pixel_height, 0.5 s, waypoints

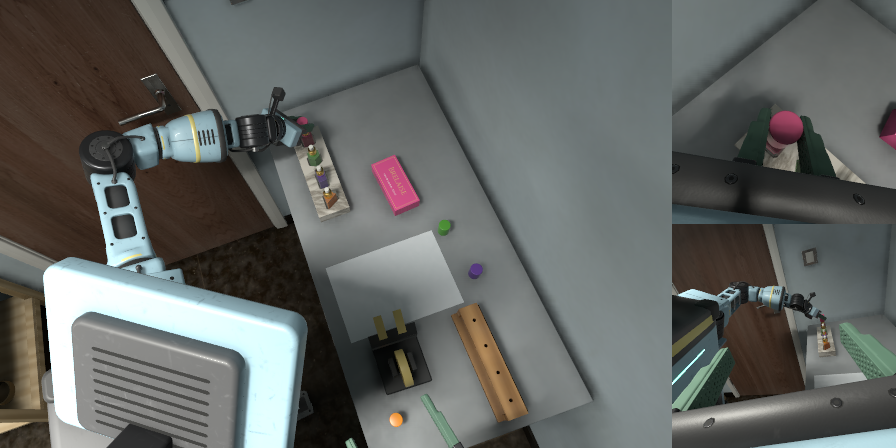R -6 728 -14, -48 7 88, 88 2 48, 110. L -205 1057 712, 43 72 54, 77 1 -64, 28. Base. Camera 1171, -10 92 37, 99 11 0

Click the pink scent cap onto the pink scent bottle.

R390423442500500500500 L303123116498500501485 B500500500
